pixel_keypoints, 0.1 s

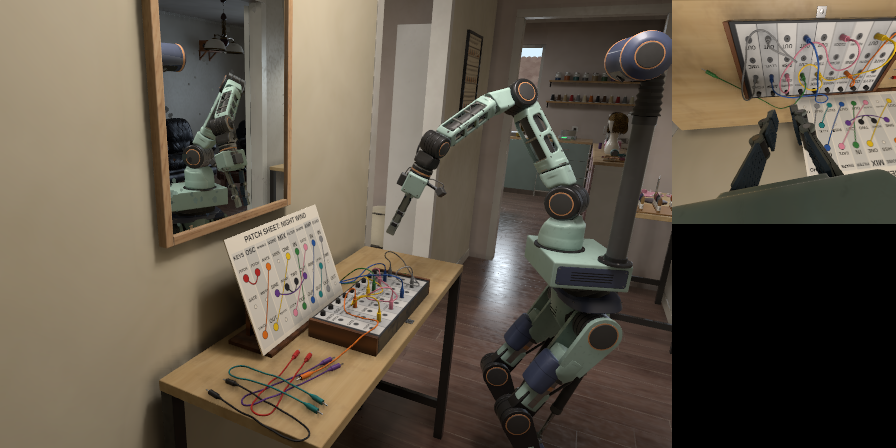R 178 8 1468, -39 85 34, -24 26 -93, 24. Base. Camera 1450, 3 -96 -28

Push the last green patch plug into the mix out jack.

R572441528561491524560496524 B500500500
